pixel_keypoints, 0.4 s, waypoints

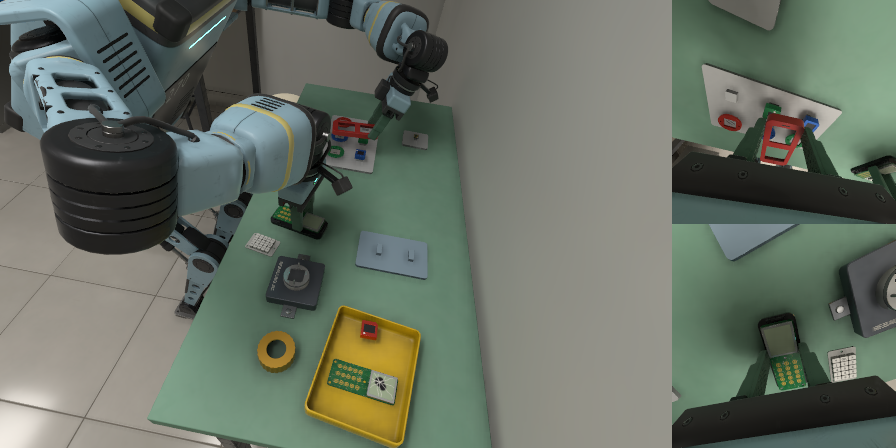R -68 -15 712, -8 66 75, -36 68 -64, 41. L 94 -241 870, -45 57 69, -6 75 -66, 50. Base. Camera 1313, 9 -66 -75

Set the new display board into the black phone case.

R466421505472475502461501507 L564295500536366503536345497 B500500500
